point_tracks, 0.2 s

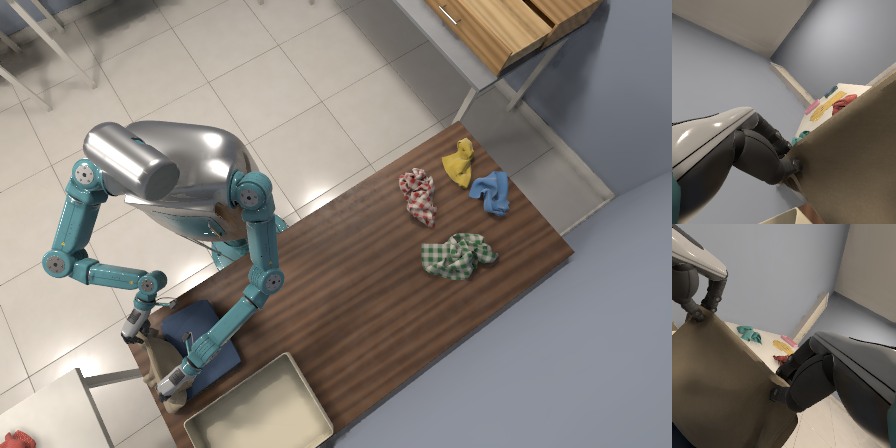R -657 390 1224, -16 73 67, -51 52 -69, 2, tips 12 28 124, 21 45 124, 4 46 125. L -547 545 1179, -41 67 62, 53 -38 76, 1, tips 20 -31 124, 21 -48 125, 4 -45 125. Base. Camera 1487, 0 -29 -96
0: (131.3, 319.8, 1.144)
1: (141.8, 337.0, 1.231)
2: (136.1, 341.8, 1.216)
3: (0.012, 0.028, 0.124)
4: (0.021, 0.045, 0.124)
5: (0.004, 0.046, 0.125)
10: (170.3, 376.8, 1.104)
11: (168.6, 389.5, 1.187)
12: (162.8, 394.3, 1.170)
13: (0.020, -0.031, 0.124)
14: (0.021, -0.048, 0.125)
15: (0.004, -0.045, 0.125)
base: (0.000, 0.000, 0.000)

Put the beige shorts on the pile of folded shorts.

0: (139.8, 316.4, 1.164)
1: (149.4, 333.8, 1.251)
2: (144.3, 338.1, 1.237)
3: (0.020, 0.067, 0.107)
4: (0.017, 0.024, 0.111)
5: (0.006, 0.034, 0.118)
10: (178.3, 372.5, 1.124)
11: (176.1, 385.2, 1.207)
12: (170.8, 389.6, 1.192)
13: (0.021, -0.070, 0.105)
14: (0.017, -0.022, 0.111)
15: (0.005, -0.035, 0.118)
